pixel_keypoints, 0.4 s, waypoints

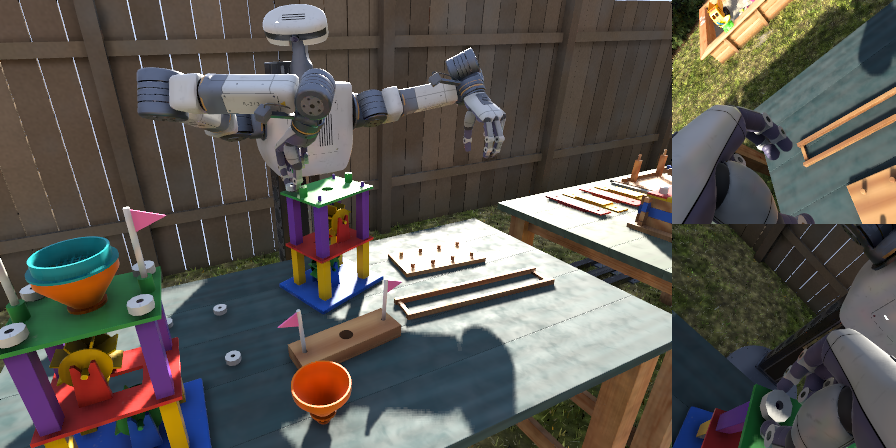R -100 -92 869, 4 92 40, -54 -32 78, 17, tips 15 24 124, 15 68 126, 6 43 74, -10 40 66, -22 39 59. L 365 -191 984, 3 92 39, -39 -35 85, 60, tips 15 -9 124, 24 -84 125, 6 -84 125, -10 -40 66, -22 -40 59. Base. Camera 529, -4 -92 -40

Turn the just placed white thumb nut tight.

R450358501456441506454437494t501506499i501492498m500500500r500500499l500500499 L646314500631384496651392503t500500500i500499500m500500500r500500499l500500500 B500500500
